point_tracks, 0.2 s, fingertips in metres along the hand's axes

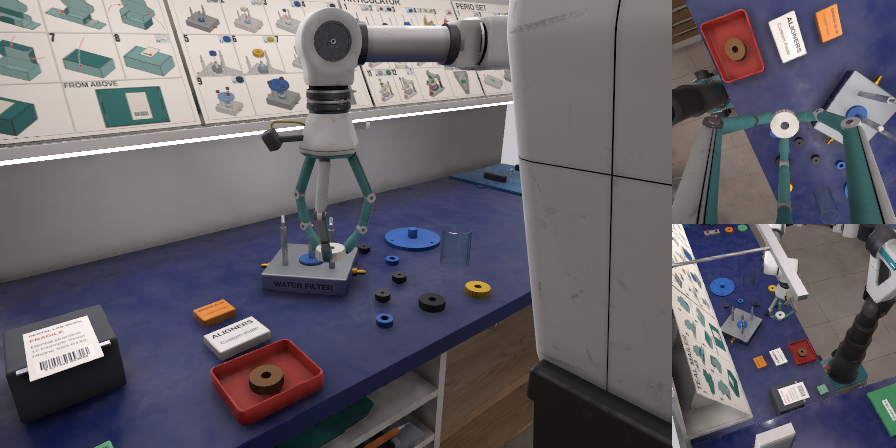R -8 37 688, 1 94 35, 19 -34 92, 37, tips 0 -24 198, 23 13 199, -21 13 199. Base. Camera 408, -2 -94 -35
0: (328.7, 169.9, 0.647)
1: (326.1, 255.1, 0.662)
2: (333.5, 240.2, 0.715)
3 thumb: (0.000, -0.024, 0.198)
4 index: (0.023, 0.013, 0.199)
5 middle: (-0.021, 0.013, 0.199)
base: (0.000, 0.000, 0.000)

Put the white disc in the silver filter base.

0: (319.0, 133.7, 0.688)
1: (318.1, 213.2, 0.709)
2: (323.8, 204.9, 0.749)
3 thumb: (0.000, -0.013, 0.196)
4 index: (0.006, 0.004, 0.194)
5 middle: (-0.005, 0.002, 0.194)
